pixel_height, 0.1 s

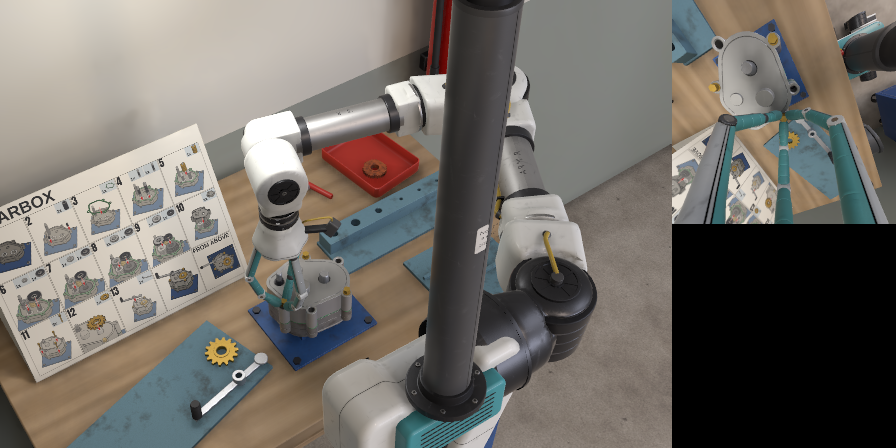R -76 1222 947, 0 100 0, -38 0 -92, 6, tips 0 -10 200, 8 4 200, -8 4 199. Base. Camera 1342, 1 74 68, 100 -1 0

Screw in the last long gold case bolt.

R283299120500554500494t500504499i494497498m503498498 B500500500
